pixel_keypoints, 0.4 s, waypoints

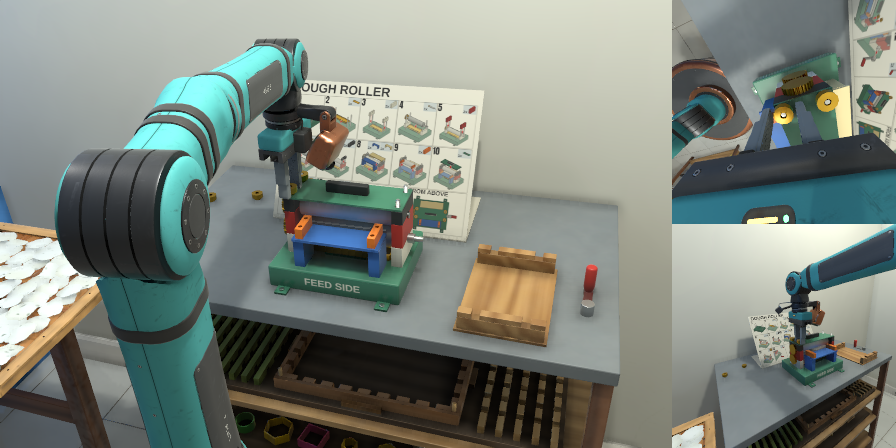R -82 -68 1233, 5 86 51, 42 -48 77, 32. Base. Camera 737, -5 -86 -50

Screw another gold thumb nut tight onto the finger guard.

R448350500460451500447435500 B500500500
